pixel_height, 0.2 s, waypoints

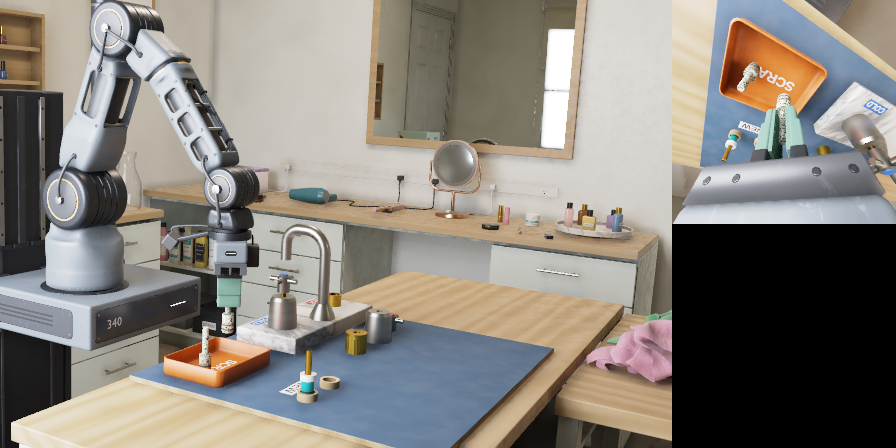R -164 341 1327, 0 100 0, -15 0 99, 9. Base. Camera 470, 1 15 99, 100 -5 0

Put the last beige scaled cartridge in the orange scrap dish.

R227310107500500500491 B500500500
